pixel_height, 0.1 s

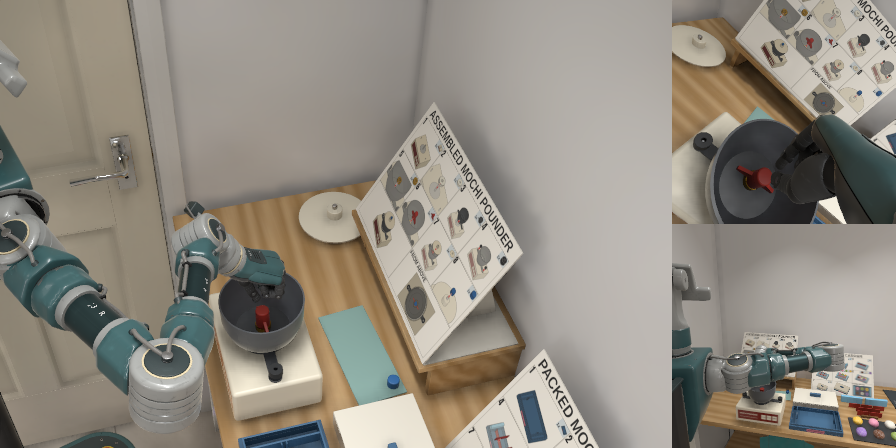R -102 1240 1038, 0 100 -1, 91 1 41, 0, tips 15 38 125, 16 56 125, 6 43 75, -10 40 66, -21 39 60. Base. Camera 1449, 2 71 70, 100 -3 0

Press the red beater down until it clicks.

R261300191500500500501t500500500i500500501m500500500r500500500l501500500 B500500500
